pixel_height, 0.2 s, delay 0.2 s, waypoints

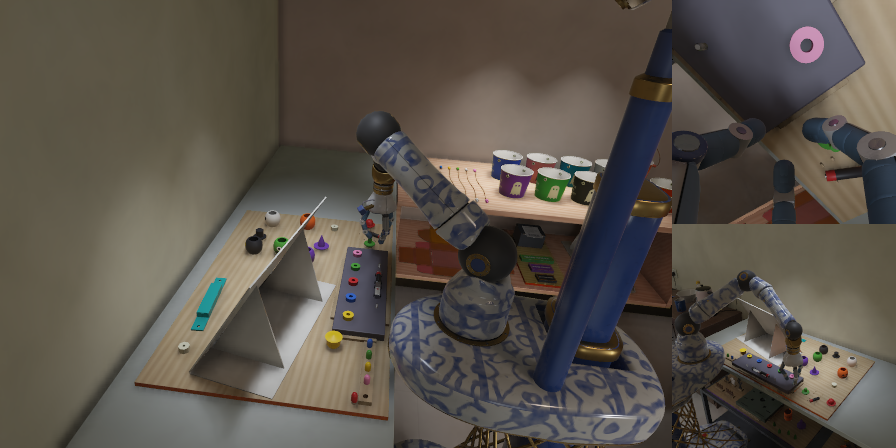R 171 702 1256, 1 100 -1, -26 1 97, 34, tips 0 -25 147, 22 12 147, -21 12 146. Base. Camera 787, 3 47 88, 100 -6 0

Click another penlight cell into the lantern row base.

R378224085501557500499t500500500i500500500m500500500 B500501500
